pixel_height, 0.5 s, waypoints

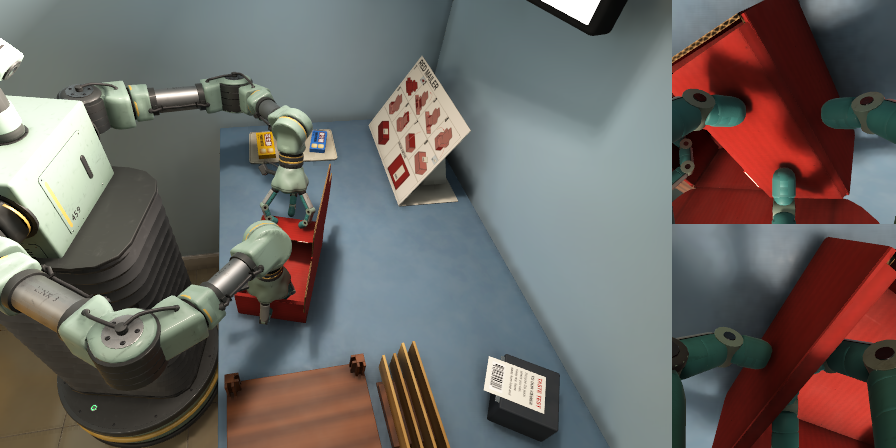R -107 834 498, -4 100 5, 11 -4 99, 5, tips 0 -17 132, 7 5 130, -5 4 130. L -80 782 720, -4 93 -37, 10 37 92, 60, tips 0 35 137, 32 -18 138, -36 -21 139. Base. Camera 870, 4 74 67, 100 -5 0

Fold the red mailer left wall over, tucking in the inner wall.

R270304037500500499495t500508495i494496495m507495494 L288229046515500499479t500491497i488507494m517509495 B500500500
